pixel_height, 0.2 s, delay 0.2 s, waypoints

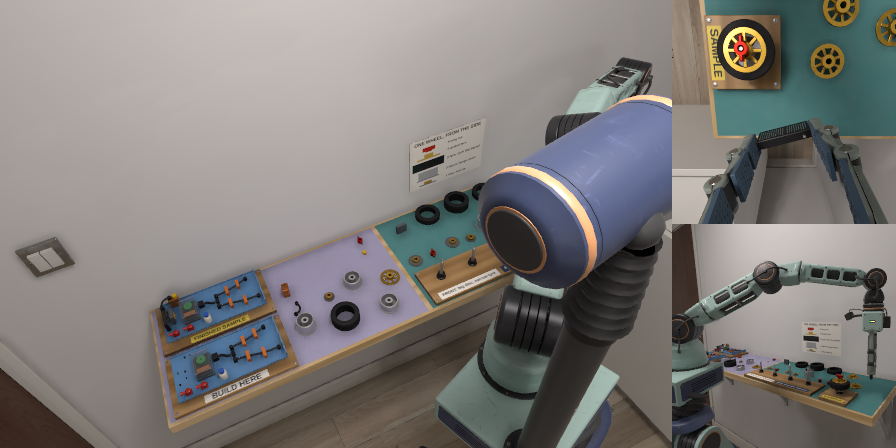R 619 885 1037, -1 100 0, -62 0 78, 58. Base. Camera 1005, -8 70 71, 99 11 0

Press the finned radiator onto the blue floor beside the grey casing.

R567170159499499500489 B500500500
